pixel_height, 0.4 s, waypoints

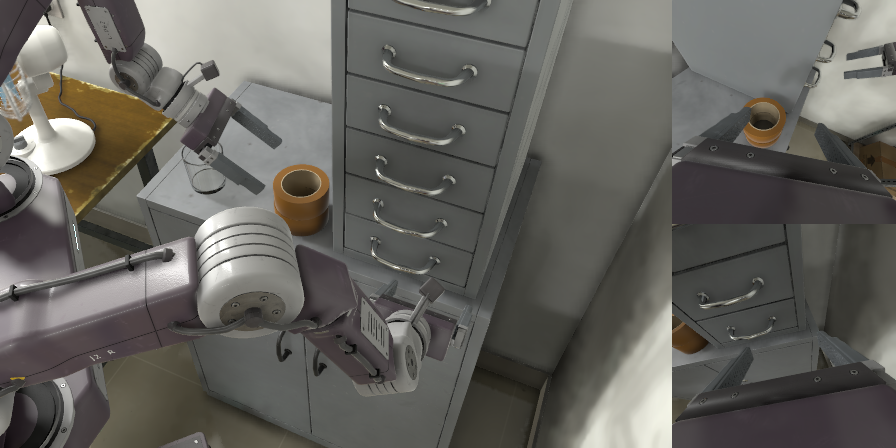R 142 791 553, 33 57 75, 91 0 -41, 110. L -127 733 810, 74 65 -14, -19 0 -98, 110. Camera 871, 0 74 67, 100 0 0

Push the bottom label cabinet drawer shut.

done
